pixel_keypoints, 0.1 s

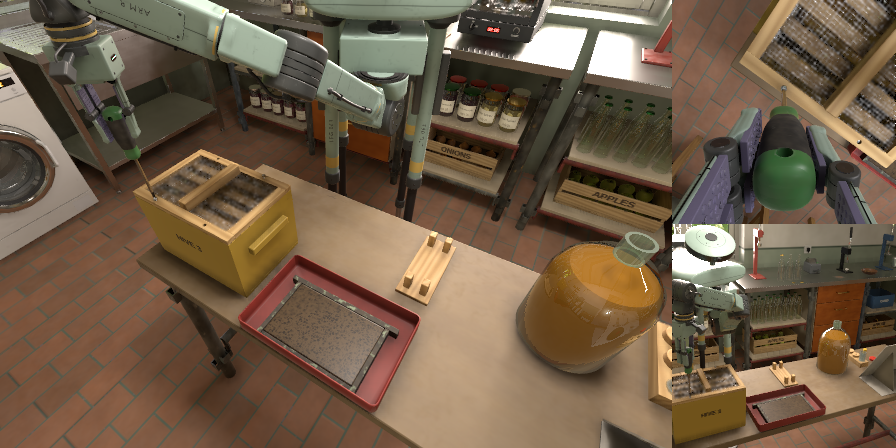R -394 -176 630, 1 71 71, 100 -6 5, 31. Base. Camera 686, -1 -71 -71

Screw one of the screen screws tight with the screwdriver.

R250253501274359493294352509 B500500500
